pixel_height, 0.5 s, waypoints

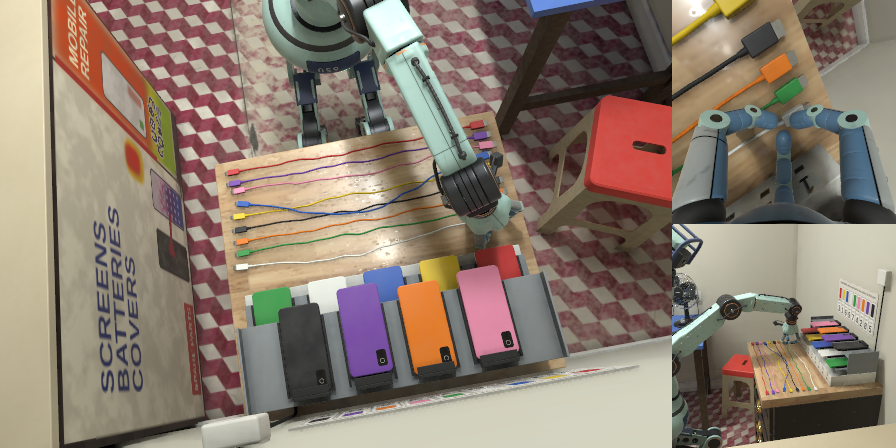R 230 1048 304, 32 95 6, 63 -16 -76, 15, tips 0 -16 132, 14 8 133, -14 8 132. Base. Camera 1054, -7 96 28, 100 7 0

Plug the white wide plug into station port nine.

R490220000500500500493t500504501i497498500m504498501 B500500500
